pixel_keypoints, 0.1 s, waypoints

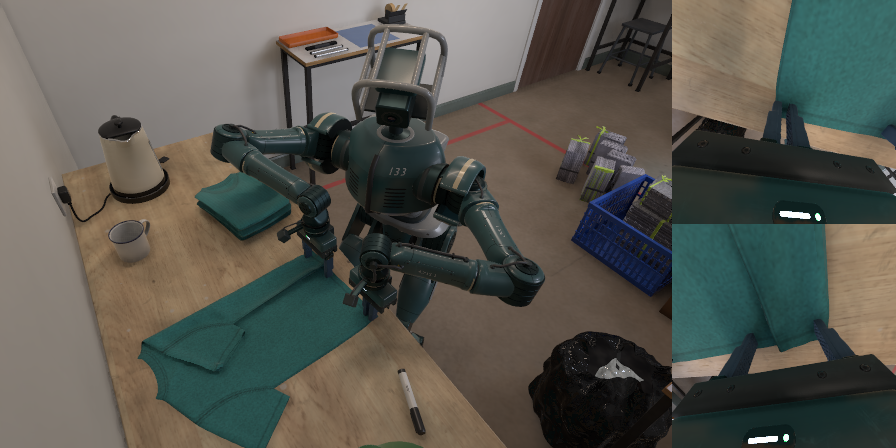R -47 102 1181, 2 75 67, -62 -52 59, 80. L 81 211 1065, -1 74 68, -62 -53 57, 9. Base. Camera 1767, 0 -74 -67

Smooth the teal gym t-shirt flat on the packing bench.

R478507501492572502471543499 L535581505529625502535634506 B500500500
